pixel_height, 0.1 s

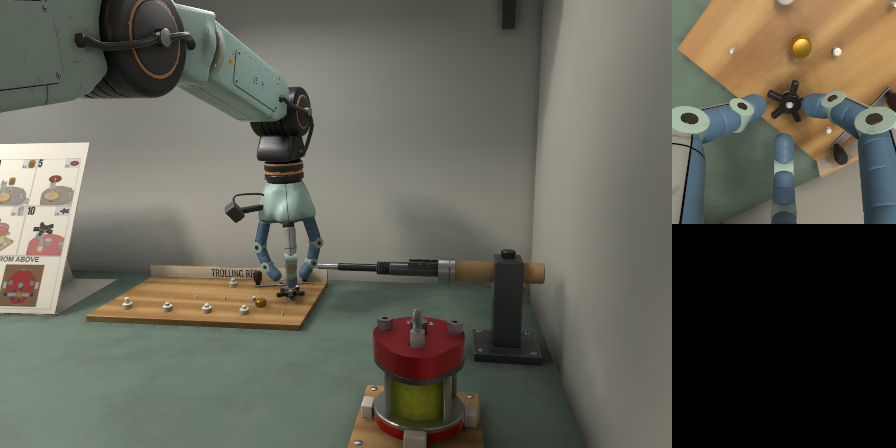R -79 251 852, 1 100 4, -14 -3 99, 33, tips 0 -25 147, 22 12 147, -21 12 147. Base. Camera 309, 0 20 98, 100 3 0

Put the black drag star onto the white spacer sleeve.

R289274055500500500504t500497500i503502500m498501500
